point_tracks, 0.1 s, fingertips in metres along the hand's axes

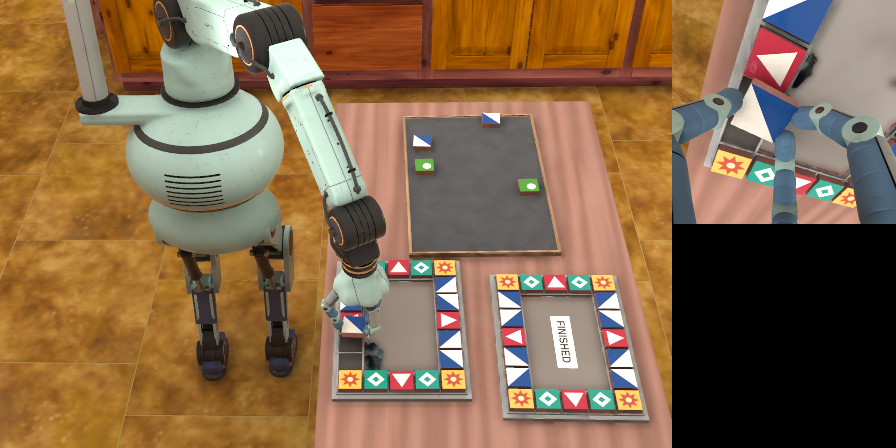R 50 179 1682, 6 72 69, 99 3 -12, 32, tips 0 -44 146, 12 8 145, -12 8 145. Base. Camera 2104, -4 -72 -69
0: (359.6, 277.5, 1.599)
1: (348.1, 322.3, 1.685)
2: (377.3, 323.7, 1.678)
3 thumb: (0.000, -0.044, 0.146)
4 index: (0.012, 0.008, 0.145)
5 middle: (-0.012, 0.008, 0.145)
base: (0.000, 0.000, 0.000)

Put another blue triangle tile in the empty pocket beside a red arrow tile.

0: (357.2, 286.1, 1.598)
1: (349.8, 331.7, 1.682)
2: (370.7, 331.3, 1.679)
3 thumb: (0.000, -0.035, 0.145)
4 index: (0.010, 0.002, 0.143)
5 middle: (-0.011, 0.004, 0.144)
